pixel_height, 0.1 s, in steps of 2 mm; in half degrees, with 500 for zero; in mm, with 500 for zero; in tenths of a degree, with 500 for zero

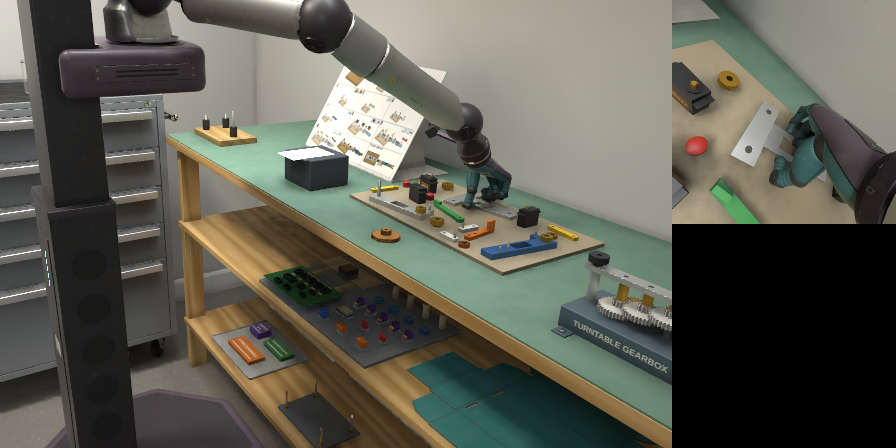R 335 446 1297, 0 100 0, 76 0 65, 23, tips 17 19 106, 17 72 108, 6 43 75, -10 40 66, -22 39 59. Base. Camera 1301, 1 36 93, 100 -4 0

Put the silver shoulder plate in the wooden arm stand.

R479208427500500500484t501507498i500494498m500500498r500500498l501500498 B500500500
